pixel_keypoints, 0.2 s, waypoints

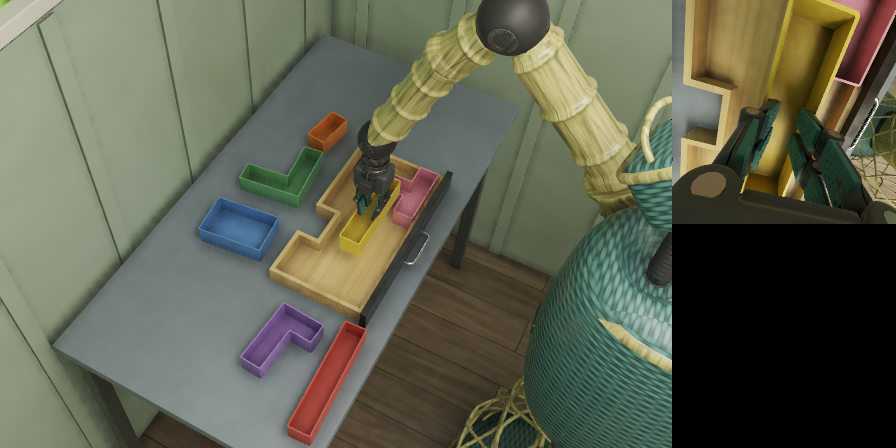R 84 -42 1838, -2 61 79, 88 39 -28, 29. Camera 1553, 2 -61 -80

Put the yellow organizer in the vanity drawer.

R538426504525469504545482503
